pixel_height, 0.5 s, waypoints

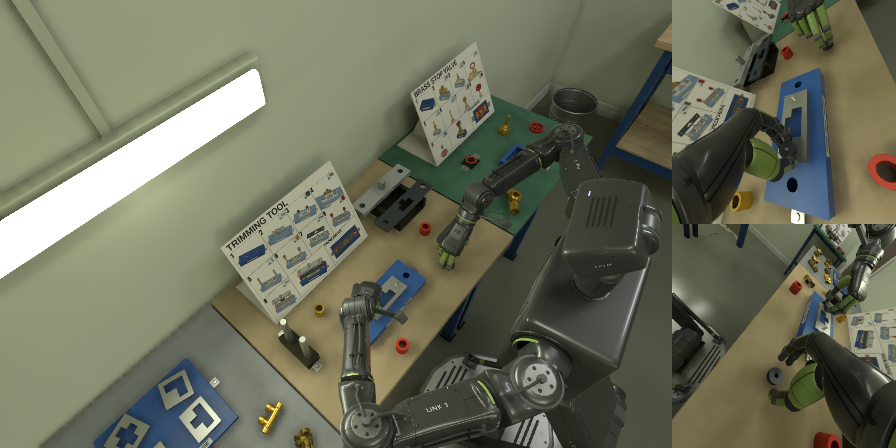R 293 1103 685, 1 100 0, -68 1 -74, 46, tips 15 16 124, 24 77 126, 6 78 125, -10 40 66, -21 39 60. L 37 1086 520, 0 100 1, -25 1 -97, 20, tips 19 -30 124, 24 -66 125, 6 -64 124, -10 -42 56, -22 -42 51. Base. Camera 1143, -5 79 60, 100 6 0

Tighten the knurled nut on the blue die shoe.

R450261027500500501499t500500500i500500500m500500500r500500500l500500501 L372307057499501500485t493464482i497522492m500516493r500500500l500500500 B500500500
